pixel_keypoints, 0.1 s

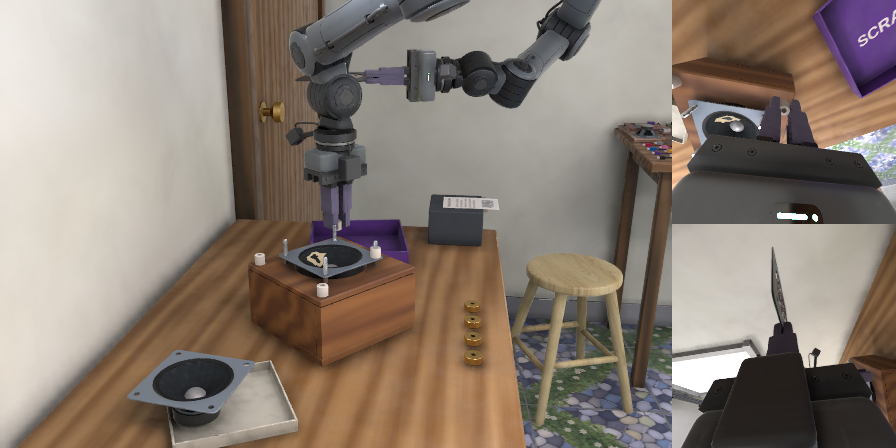R 68 -285 1320, -100 4 -6, 2 94 33, 1. L 1 -7 1142, 2 95 32, 77 -22 60, 14. Base. Camera 508, -2 -94 -33

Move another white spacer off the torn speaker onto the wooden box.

R595277500534273500534284499 L499400504504501501495505508
